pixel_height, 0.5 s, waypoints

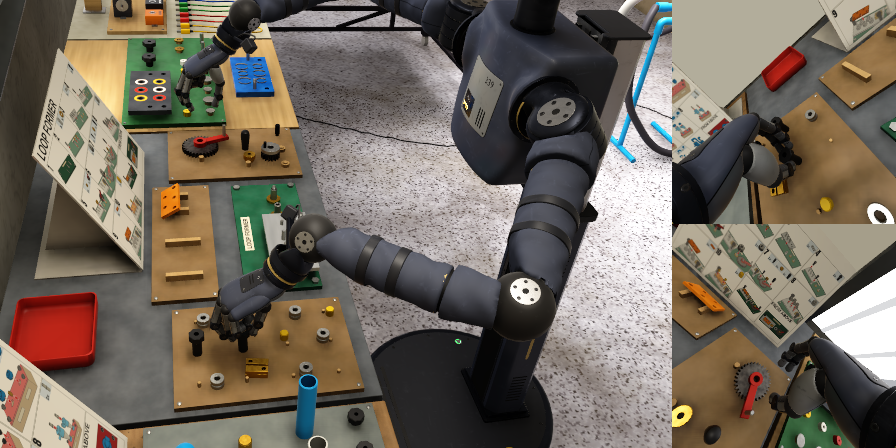R -247 778 1456, 0 100 0, -93 0 -36, 42, tips 15 18 124, 24 75 125, 6 75 125, -10 40 66, -21 39 60. L -88 844 814, 0 100 0, 98 0 20, 17, tips 15 -31 124, 24 -62 126, 6 -64 125, -10 -40 64, -21 -39 57. Base. Camera 890, 5 60 80, 100 -8 0

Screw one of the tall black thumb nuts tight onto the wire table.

R202102112500500500499i500500500m500500500r500500499l500500500 L249290102500467500485t503479493i498512496m499511496r500500495l500499496 B500500500
